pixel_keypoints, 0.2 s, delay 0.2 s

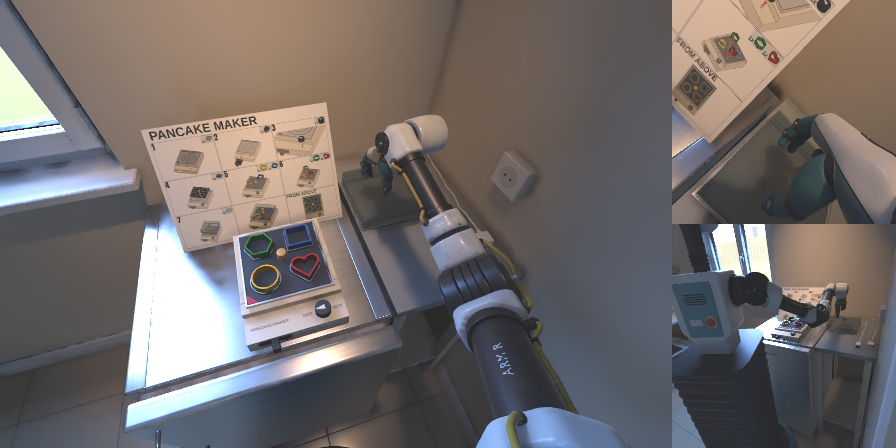R 106 -109 806, 0 65 76, -51 -66 56, 61, tips 15 9 125, 24 85 125, 6 85 126, -10 40 66, -21 39 59. Base. Camera 1503, 0 -64 -77

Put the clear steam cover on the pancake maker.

R555366539555438534543410537t500500500i500500500m500500500r500500500l500500500 B500500500
